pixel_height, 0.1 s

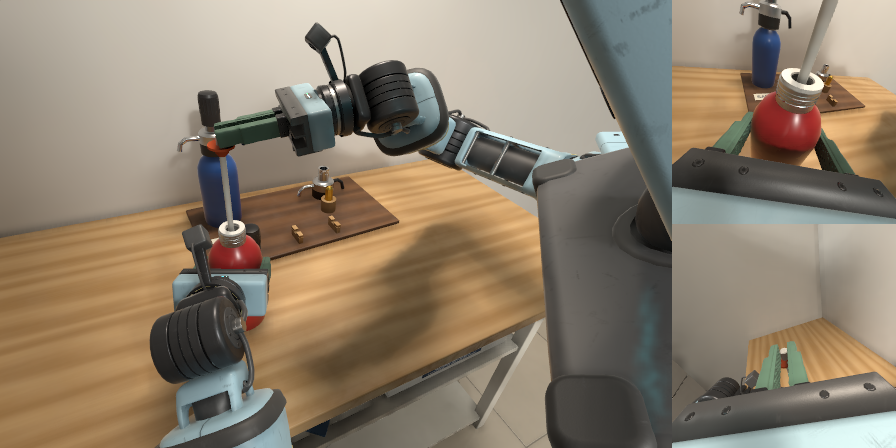R -121 180 433, -94 18 -28, -28 0 96, 11. L -128 393 434, -6 36 93, 100 0 6, 79. Base. Camera 504, 4 58 82, 100 -6 0

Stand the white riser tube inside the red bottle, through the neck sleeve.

R229161287500500500496 L235264111500500500490 B500500500
